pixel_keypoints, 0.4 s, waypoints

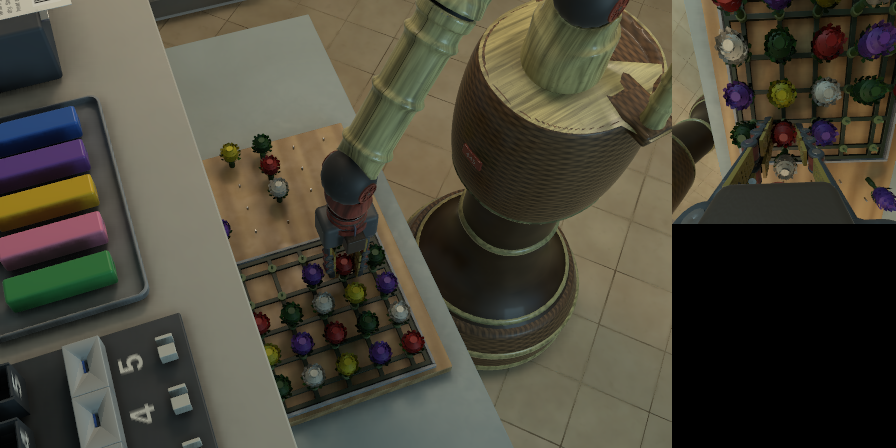R 13 71 1343, -2 51 86, -94 29 -19, 33. Camera 1272, 2 -51 -86

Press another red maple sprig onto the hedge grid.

R509505497518551496495563498
